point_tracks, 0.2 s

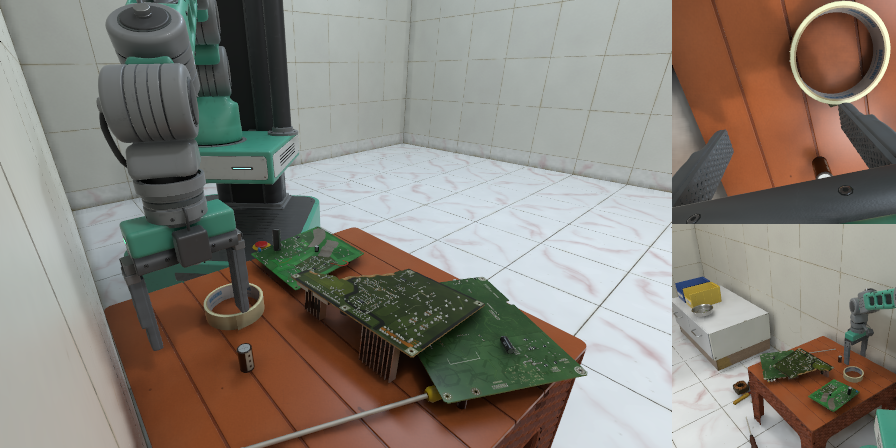R -173 120 448, 2 91 41, 79 -27 56, 99. Camera 686, -2 -91 -41
0: (181.4, 232.7, 0.399)
1: (149.8, 337.6, 0.415)
2: (243.3, 298.8, 0.481)

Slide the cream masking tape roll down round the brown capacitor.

0: (191.2, 220.2, 0.414)
1: (160.3, 321.9, 0.430)
2: (249.6, 286.4, 0.496)
